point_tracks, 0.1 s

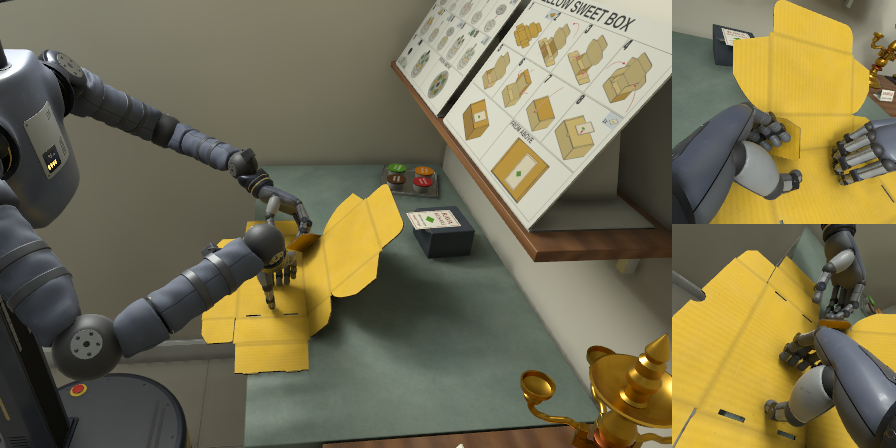R -134 143 1082, 4 84 54, -1 -54 84, 55, tips 14 12 124, 21 82 125, 4 82 125, -12 82 122, -27 84 109. L -112 27 1189, 7 92 -38, -99 3 -11, 39, tips 15 -19 124, 21 -73 125, 4 -74 126, -13 -75 122, -28 -77 109. Base. Camera 717, 4 -85 -53
0: (265.4, 244.3, 1.017)
1: (270.0, 302.6, 1.050)
2: (273.3, 279.6, 1.113)
3: (0.014, 0.012, 0.124)
4: (0.021, 0.082, 0.125)
5: (0.004, 0.082, 0.125)
6: (-0.012, 0.082, 0.122)
7: (-0.027, 0.084, 0.109)
10: (285.3, 188.4, 1.235)
11: (274.0, 235.0, 1.186)
12: (299.6, 234.2, 1.193)
13: (0.015, -0.019, 0.124)
14: (0.021, -0.073, 0.125)
15: (0.004, -0.074, 0.126)
16: (-0.013, -0.075, 0.122)
17: (-0.028, -0.077, 0.109)
base: (0.000, 0.000, 0.000)

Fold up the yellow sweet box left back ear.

0: (266.0, 250.6, 1.023)
1: (270.3, 308.5, 1.056)
2: (273.2, 286.0, 1.118)
3: (0.010, 0.013, 0.124)
4: (0.022, 0.079, 0.126)
5: (0.004, 0.081, 0.125)
10: (288.9, 194.0, 1.225)
11: (277.4, 241.2, 1.176)
12: (303.4, 240.5, 1.183)
